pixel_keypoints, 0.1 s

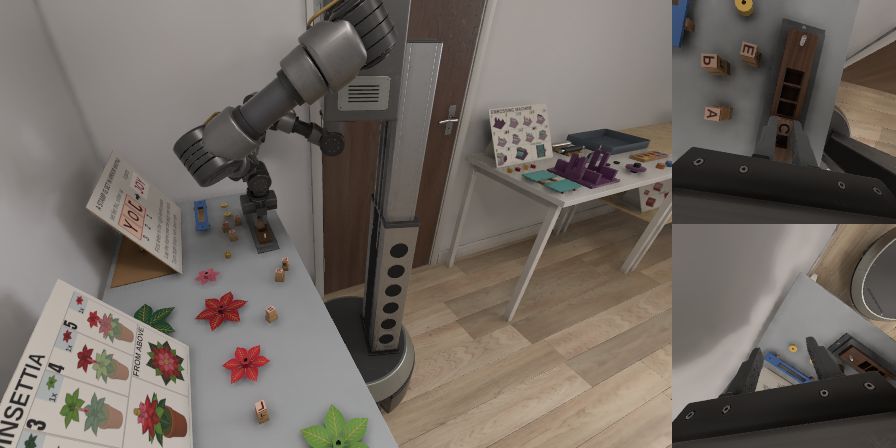R -358 -276 1270, -31 79 53, 88 45 -15, 60. L -264 -11 1105, -14 63 77, 92 -20 34, 19. Base. Camera 1441, 1 -84 -54

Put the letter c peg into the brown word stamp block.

R415353500 L422461504431494505416499502 B500500500
